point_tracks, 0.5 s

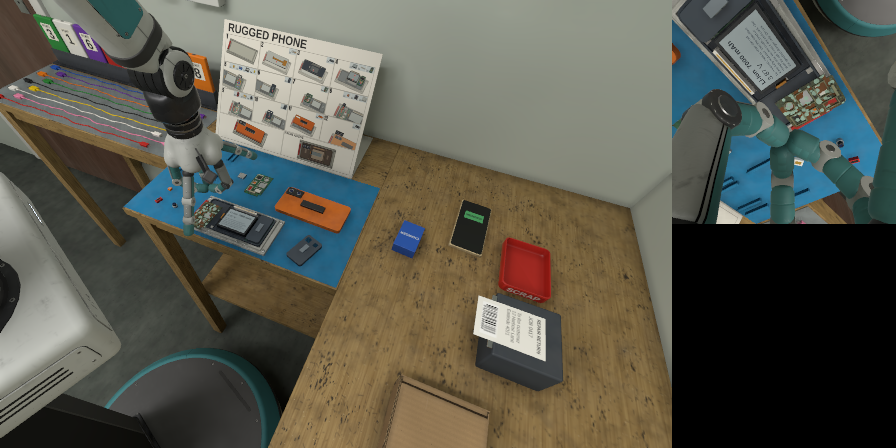R -261 -73 676, -3 61 80, -92 -32 21, 2, tips 0 -8 133, 111 -36 131, 6 7 134, -7 7 134, -112 -36 129. Base. Camera 604, 4 -62 -79
0: (190.5, 141.7, 0.581)
1: (213.8, 189.7, 0.674)
2: (204.8, 186.5, 0.678)
3: (0.000, -0.008, 0.133)
4: (0.111, -0.036, 0.131)
5: (0.006, 0.007, 0.134)
6: (-0.007, 0.007, 0.134)
7: (-0.112, -0.036, 0.129)
base: (0.000, 0.000, 0.000)

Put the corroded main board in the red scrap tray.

0: (182.1, 137.8, 0.590)
1: (206.7, 191.2, 0.674)
2: (195.4, 177.9, 0.696)
3: (0.000, -0.023, 0.133)
4: (0.113, -0.037, 0.129)
5: (0.013, 0.019, 0.133)
6: (-0.014, 0.018, 0.133)
7: (-0.113, -0.036, 0.129)
